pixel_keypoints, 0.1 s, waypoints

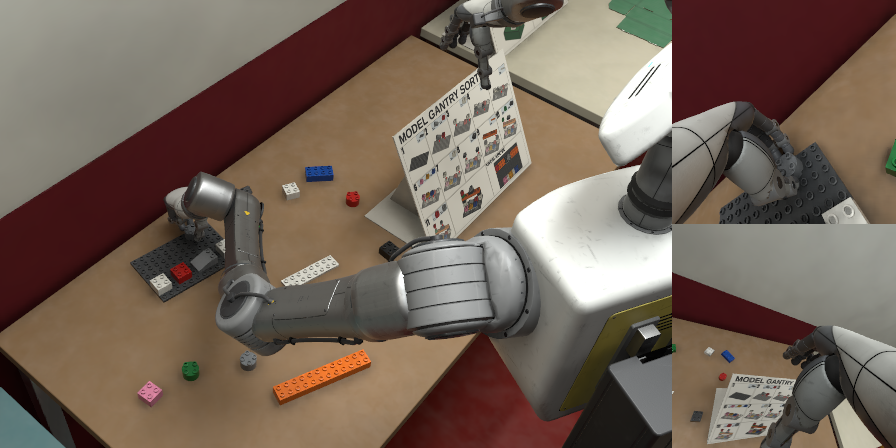R 223 -280 1369, -6 67 74, -37 -70 61, 104, tips 9 -10 133, 25 112 135, 7 113 135, -11 113 131. L -309 11 1698, -7 67 74, 63 61 -49, 27, tips 15 -27 134, 26 -72 135, 6 -71 135, -11 -47 60. Base. Camera 1306, 7 -67 -74

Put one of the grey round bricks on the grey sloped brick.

R642166500644289500611227500 L352445498363516496349492499t499506500i500493500m500493500r500501503 B500500500
